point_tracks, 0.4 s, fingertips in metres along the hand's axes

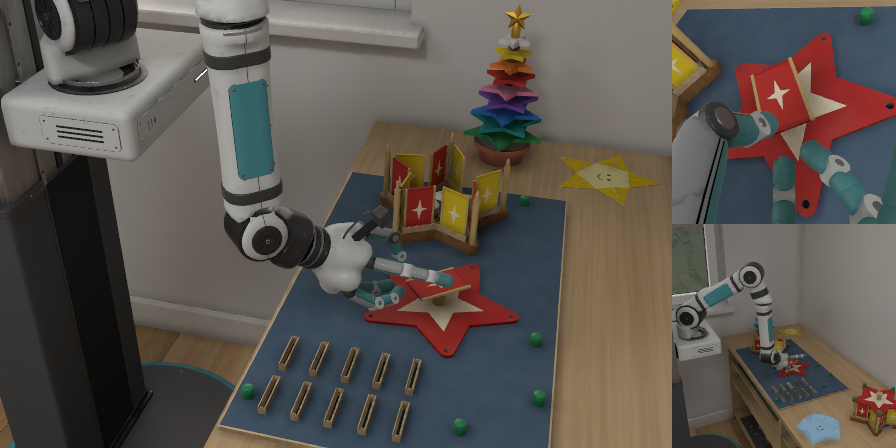R 88 77 1193, 76 29 58, -42 90 10, 26, tips 0 -21 147, 113 -37 129, 12 17 147, -12 17 147, -112 -37 129. Base. Camera 1561, 0 -84 -54
0: (332.9, 253.8, 1.123)
1: (401.6, 261.7, 1.191)
2: (388.4, 289.5, 1.195)
3 thumb: (0.000, -0.021, 0.147)
4 index: (0.113, -0.037, 0.129)
5 middle: (0.012, 0.017, 0.147)
6 ring: (-0.012, 0.017, 0.147)
7 little: (-0.112, -0.037, 0.129)
base: (0.000, 0.000, 0.000)

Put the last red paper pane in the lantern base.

0: (330.7, 270.1, 1.135)
1: (402.0, 274.1, 1.197)
2: (387.0, 299.0, 1.210)
7 little: (-0.113, -0.037, 0.129)
